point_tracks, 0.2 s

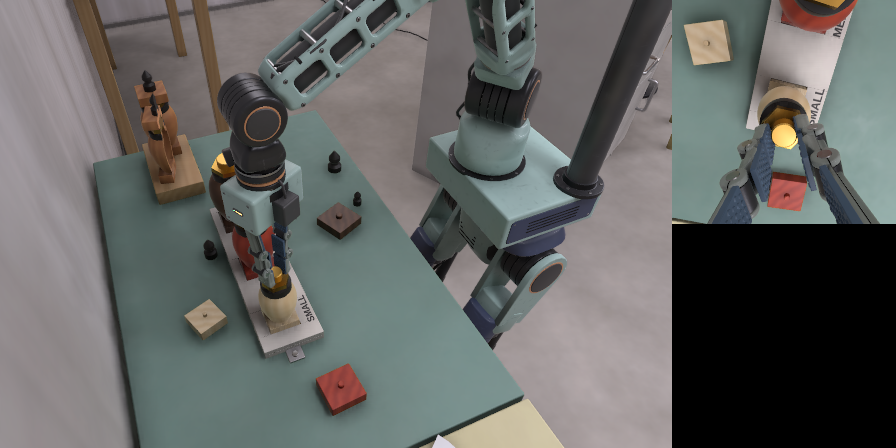R -96 66 810, 1 71 70, 61 -56 56, 22. Base. Camera 1673, 0 -71 -70
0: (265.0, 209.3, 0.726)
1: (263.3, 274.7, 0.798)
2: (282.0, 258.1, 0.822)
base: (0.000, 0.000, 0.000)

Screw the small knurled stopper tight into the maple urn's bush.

0: (265.1, 209.1, 0.726)
1: (261.3, 270.1, 0.805)
2: (284.4, 262.3, 0.816)
